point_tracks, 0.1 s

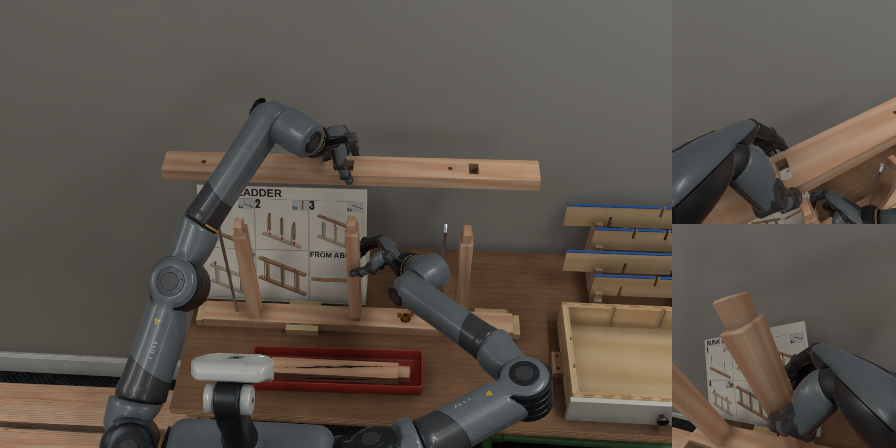R 47 87 1910, -77 36 52, 11 -73 67, 38, tips 16 19 124, 26 73 125, 6 74 125, -14 43 56. L 26 -114 1690, 35 66 67, -9 73 -68, 51, tips 17 -18 124, 27 -85 124, 6 -85 124, -14 -43 56. Base. Camera 1692, -5 -68 -73
0: (398.4, 243.0, 1.847)
1: (354.4, 271.0, 1.890)
2: (356.8, 251.6, 1.929)
3: (0.016, 0.019, 0.124)
4: (0.026, 0.073, 0.125)
5: (0.006, 0.074, 0.125)
6: (-0.014, 0.043, 0.056)
10: (326.4, 122.6, 1.610)
11: (346.5, 178.8, 1.666)
12: (349.2, 154.7, 1.714)
13: (0.017, -0.018, 0.124)
14: (0.027, -0.085, 0.124)
15: (0.006, -0.085, 0.124)
16: (-0.014, -0.043, 0.056)
base: (0.000, 0.000, 0.000)

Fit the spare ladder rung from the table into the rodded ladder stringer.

0: (398.2, 245.0, 1.850)
1: (354.6, 270.3, 1.898)
2: (356.4, 255.9, 1.927)
3: (0.019, 0.046, 0.117)
4: (0.025, 0.059, 0.122)
5: (0.006, 0.058, 0.120)
6: (-0.013, 0.043, 0.056)
10: (326.0, 122.3, 1.607)
11: (346.4, 175.9, 1.668)
12: (348.5, 156.7, 1.706)
13: (0.021, -0.049, 0.116)
14: (0.028, -0.070, 0.123)
15: (0.004, -0.069, 0.120)
16: (-0.013, -0.042, 0.056)
